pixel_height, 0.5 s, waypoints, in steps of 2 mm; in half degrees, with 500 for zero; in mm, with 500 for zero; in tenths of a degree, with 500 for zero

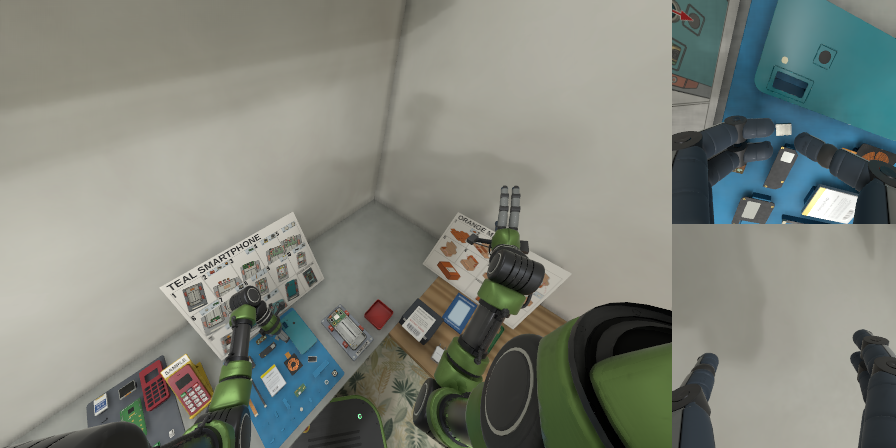R 470 433 456, 34 -20 92, -33 -94 -8, 126, tips 0 -75 146, 12 74 147, -12 74 147. L -229 930 277, 4 100 -2, 85 -4 -52, 17, tips 0 18 130, 12 -17 131, -12 -16 130. Base. Camera 1707, 0 73 68, 100 0 0

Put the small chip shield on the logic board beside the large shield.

R503209637500500500500t500500500i500500500m500500500 L277336377500500500501t500501501i500500500m500500500 B500500500
